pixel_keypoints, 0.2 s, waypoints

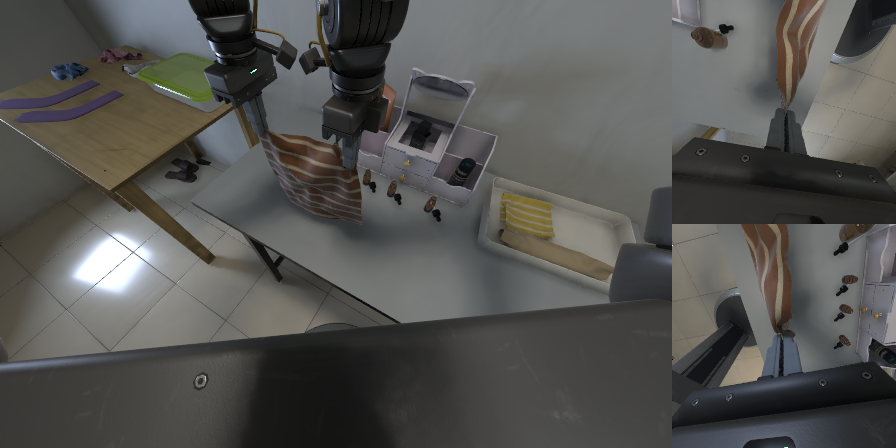R 26 -117 404, 0 53 85, 47 -75 47, 2. L -153 -197 454, 0 53 85, -46 75 -47, 3. Base. Head -5 58. Camera 555, 0 -53 -85

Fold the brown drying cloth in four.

R517300506512406508515398501 L402251504421356505426350499 B501500500 E500500
